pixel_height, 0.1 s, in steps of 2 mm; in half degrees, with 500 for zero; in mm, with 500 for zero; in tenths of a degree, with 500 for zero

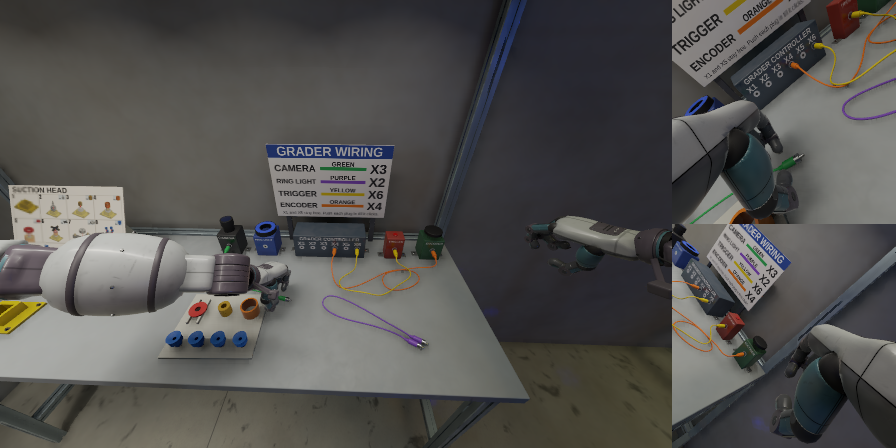R 522 390 421, 2 91 41, -44 -36 83, 16, tips 24 32 133, 26 84 135, 9 54 93. L -177 589 444, 2 100 1, -26 2 -97, 17, tips 24 -32 133, 25 -84 135, 8 -54 93. Base. Camera 1492, 0 57 82, 100 0 0

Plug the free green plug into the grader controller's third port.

R541254551t500500500i499500500m500500500 L280295450500500500499t500500500i500500500m500500500 B500500500
